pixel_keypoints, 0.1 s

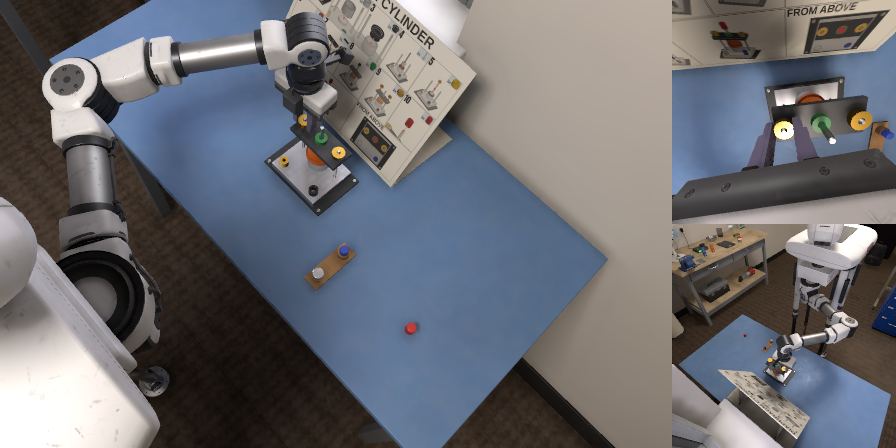R -61 -204 1054, -7 39 92, 76 62 -20, 24. Base. Camera 1021, 8 -38 -92

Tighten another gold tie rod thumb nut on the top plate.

R469286500460327504477359497 B500500500
